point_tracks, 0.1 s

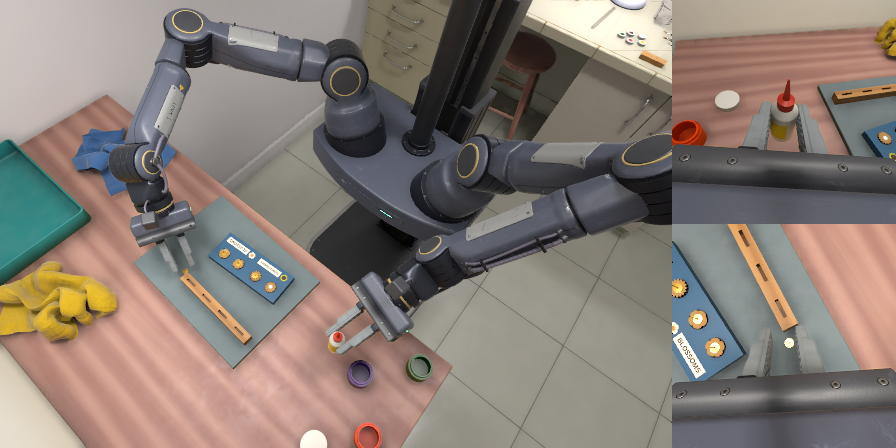R -321 80 842, 18 85 49, -90 34 -25, 24. L 4 200 700, -78 62 10, -53 -74 40, 26. Base. Camera 841, 5 -50 -86
0: (158.0, 211.5, 0.783)
1: (191.4, 257.4, 0.848)
2: (170.3, 265.1, 0.837)
10: (392.5, 297.1, 0.687)
11: (330.5, 327.3, 0.709)
12: (344.7, 349.9, 0.691)
base: (0.000, 0.000, 0.000)

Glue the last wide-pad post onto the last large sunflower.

0: (154.2, 212.2, 0.785)
1: (189.0, 257.0, 0.851)
2: (168.2, 265.6, 0.839)
10: (392.7, 297.2, 0.687)
11: (331.1, 328.1, 0.708)
12: (344.4, 349.3, 0.691)
